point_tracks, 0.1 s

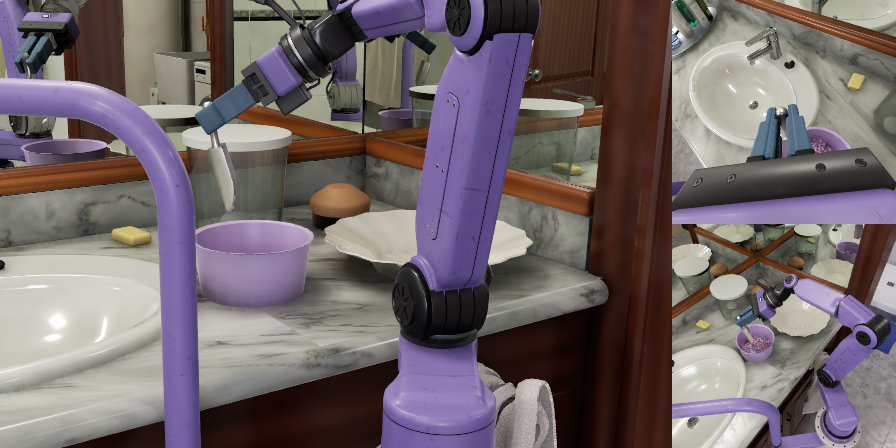R -147 -126 1112, -82 51 25, 13 -26 96, 13. Camera 1437, 2 -97 -26
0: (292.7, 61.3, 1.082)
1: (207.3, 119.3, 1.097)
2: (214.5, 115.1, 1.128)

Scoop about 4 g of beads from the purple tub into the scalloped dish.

0: (314.1, 85.4, 1.086)
1: (222.8, 121.1, 1.118)
2: (229.2, 118.7, 1.136)
